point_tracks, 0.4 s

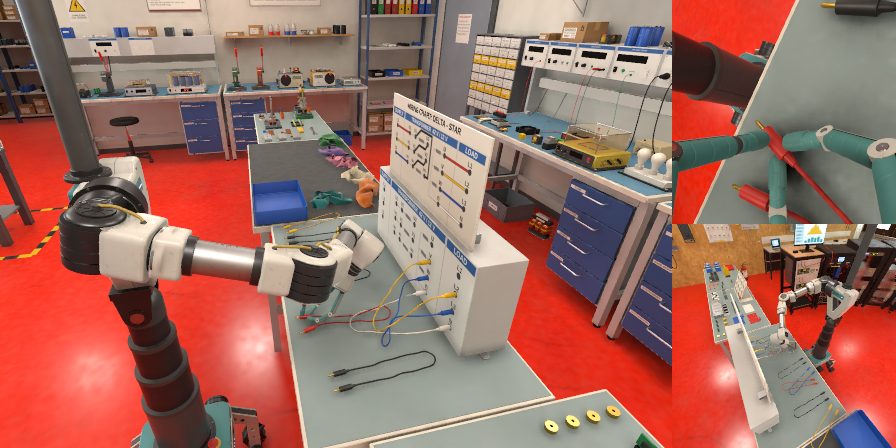R -83 284 1172, -60 74 30, 79 48 38, 15, tips 0 -21 200, 10 0 196, -10 -1 196. Base. Camera 1619, -1 -88 -48
0: (331.1, 288.2, 1.136)
1: (303.4, 312.7, 1.166)
2: (312.6, 317.1, 1.179)
3: (0.000, -0.021, 0.200)
4: (0.010, 0.000, 0.196)
5: (-0.010, -0.001, 0.196)
base: (0.000, 0.000, 0.000)

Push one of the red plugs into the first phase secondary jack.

0: (331.1, 288.0, 1.136)
1: (303.8, 312.7, 1.166)
2: (312.0, 316.6, 1.178)
3: (0.000, -0.020, 0.200)
4: (-0.008, -0.001, 0.189)
5: (0.008, -0.001, 0.189)
